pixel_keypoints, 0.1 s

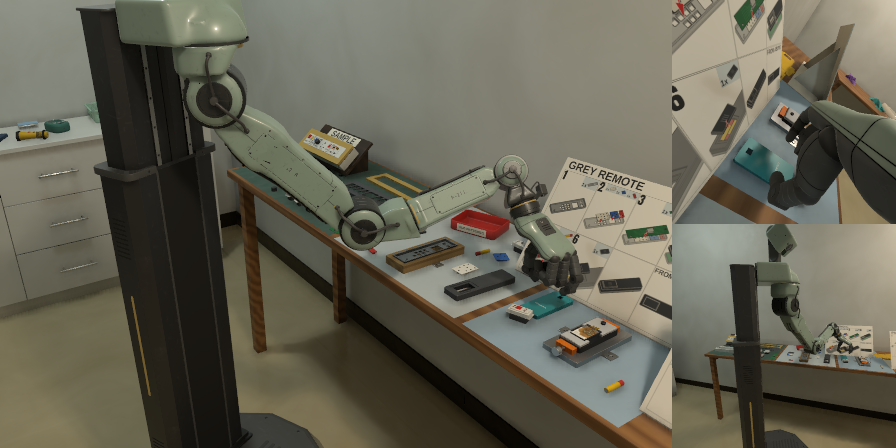R 465 136 1354, 3 92 40, 53 33 -78, 37, tips 20 18 136, 20 94 138, 8 53 89, -13 49 80. Base. Camera 737, -3 -92 -40

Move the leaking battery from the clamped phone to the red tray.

R722506478703573481727591476t500500500i500500500m500500500r500500499 B500500500
